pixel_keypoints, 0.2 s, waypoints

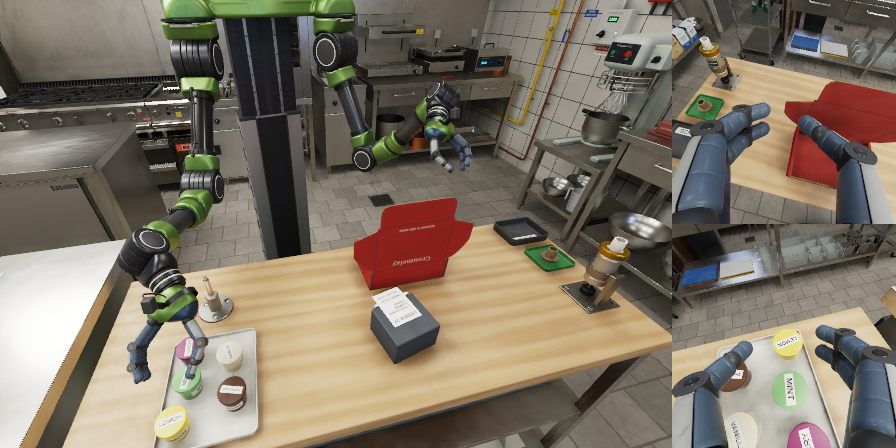R -308 267 559, 5 95 -30, -100 4 -3, 67, tips 0 -43 146, 12 41 146, -12 41 146. L 330 -161 841, 33 90 -28, -92 24 -31, 30, tips 0 24 146, 12 -23 146, -12 -23 146. Base. Camera 672, -1 -81 -58

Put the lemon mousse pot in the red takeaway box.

R340626506354727504310729508t500500499i500500500m500500500 L600358501611414499627408502t500500500i500500501m500500501 B500500500
